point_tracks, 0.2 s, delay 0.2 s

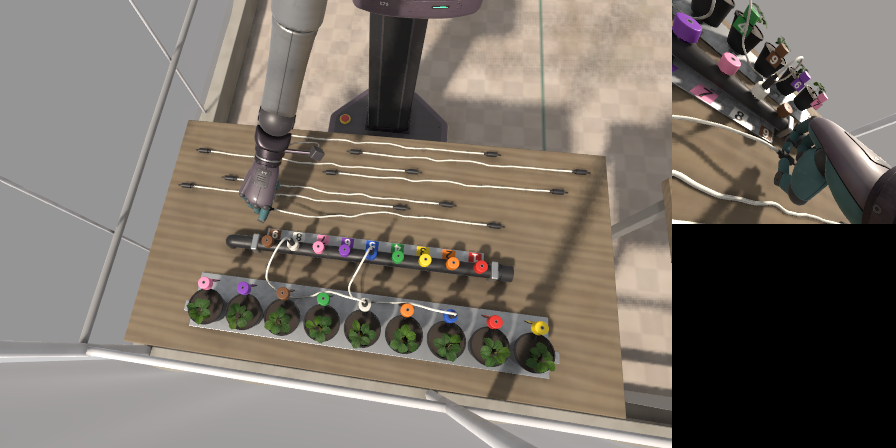R -169 -35 948, -13 42 90, -29 85 -44, 0, tips 17 36 105, 19 58 108, 7 46 61, -10 44 55, -22 43 50. Base. Camera 909, -7 -31 -95
0: (264.4, 183.7, 0.840)
1: (267.5, 205.3, 0.952)
2: (264.4, 212.2, 0.943)
3: (0.017, 0.036, 0.105)
4: (0.019, 0.058, 0.108)
5: (0.007, 0.046, 0.061)
6: (-0.010, 0.044, 0.055)
7: (-0.022, 0.043, 0.050)
base: (0.000, 0.000, 0.000)

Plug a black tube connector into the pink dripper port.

0: (269.5, 177.0, 0.824)
1: (282.8, 213.2, 0.917)
2: (277.2, 218.4, 0.907)
3: (0.019, 0.049, 0.099)
4: (0.021, 0.043, 0.098)
5: (0.007, 0.046, 0.062)
6: (-0.010, 0.044, 0.056)
7: (-0.022, 0.042, 0.051)
